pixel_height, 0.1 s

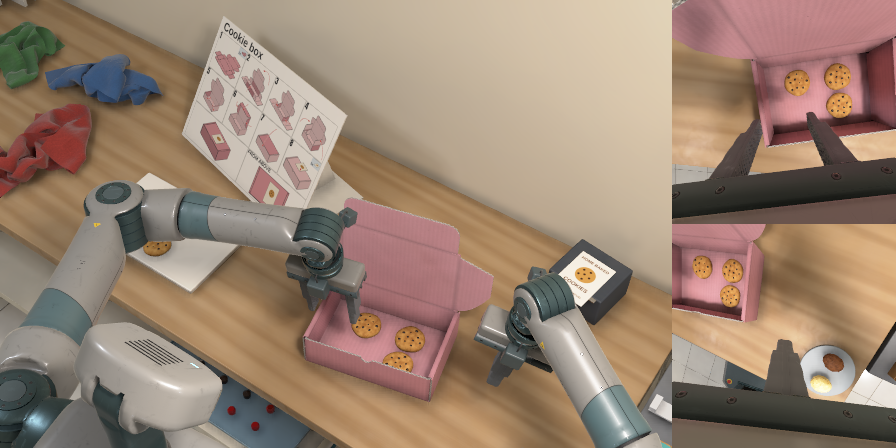R 237 1413 917, -16 98 15, 91 20 -36, 0. L -33 1456 1092, 7 98 16, 92 0 -38, 69. Base. Camera 1581, -1 75 67, 100 2 0

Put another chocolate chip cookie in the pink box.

R495375168500500500501 L293290126499497500500 B500500500
